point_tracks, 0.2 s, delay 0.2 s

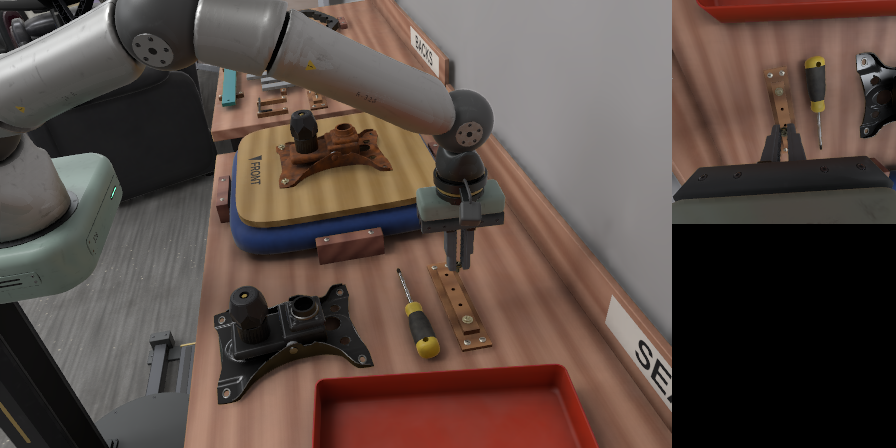R 180 53 797, 11 81 58, -99 12 3, 9. Base. Camera 624, -11 -81 -58
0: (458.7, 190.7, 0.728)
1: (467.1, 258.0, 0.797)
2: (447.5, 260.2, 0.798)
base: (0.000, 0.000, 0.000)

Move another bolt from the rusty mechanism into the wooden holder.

0: (462.0, 223.7, 0.744)
1: (467.1, 287.4, 0.813)
2: (453.6, 288.4, 0.814)
